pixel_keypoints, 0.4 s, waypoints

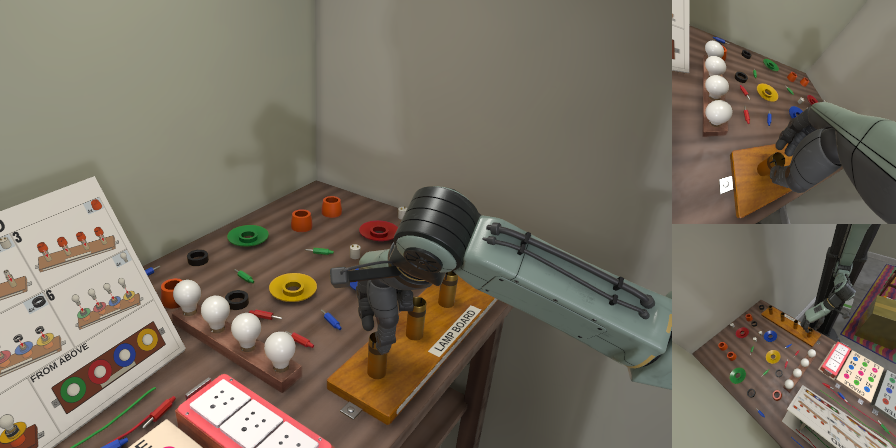R 61 149 763, -1 88 48, -15 -48 86, 28, tips 20 33 149, 31 79 150, 8 80 150, -13 48 79. Base. Camera 1447, 1 -88 -48

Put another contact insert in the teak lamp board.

R545510516545636512537602517t500497500i500503500m500502500r500500500 B500500500
